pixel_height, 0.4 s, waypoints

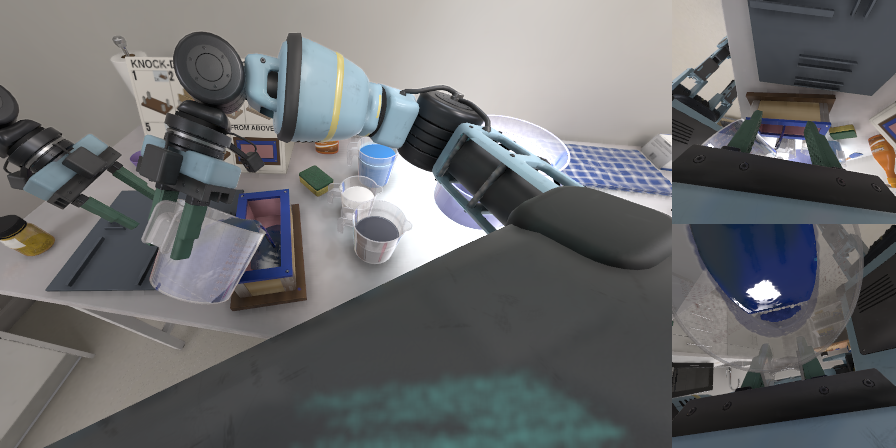R -213 256 172, -34 67 -66, 89 0 -46, 35. L -356 326 295, 53 85 -5, 11 -1 99, 59. Base. Head -26 52. Camera 504, 0 78 62, 100 0 0

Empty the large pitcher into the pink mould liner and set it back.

R171239248497500501490 L140207177500500500500 E500500
